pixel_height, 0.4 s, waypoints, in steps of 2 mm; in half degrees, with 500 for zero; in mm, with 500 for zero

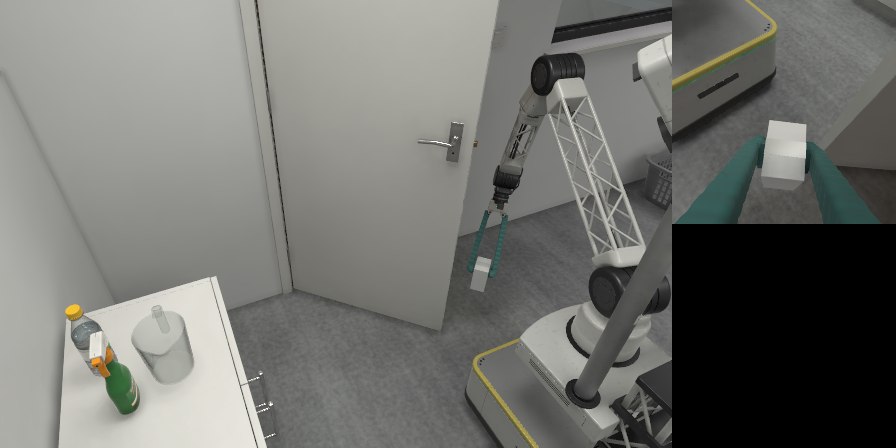R 594 1432 1444, -21 88 -43, -91 -1 42, 59. Camera 1789, -2 63 78, 100 3 0

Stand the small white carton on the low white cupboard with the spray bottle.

R485264231498513500498
